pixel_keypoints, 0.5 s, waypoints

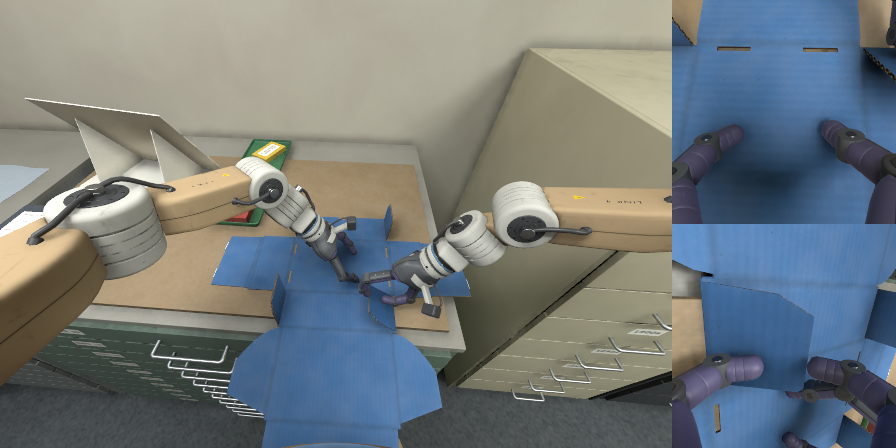R 78 154 551, -59 56 58, -80 -41 -43, 30, tips 0 -23 129, 0 24 131. L 42 96 634, 58 56 59, 1 72 -69, 61, tips 0 38 145, 0 -40 146. Base. Head 0 46. Camera 552, 0 -69 -72

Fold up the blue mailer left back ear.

R575577514542620515522609511t500497502i500501500 L486522505516585500514539508t500505501i500498500 B500501500 E499500
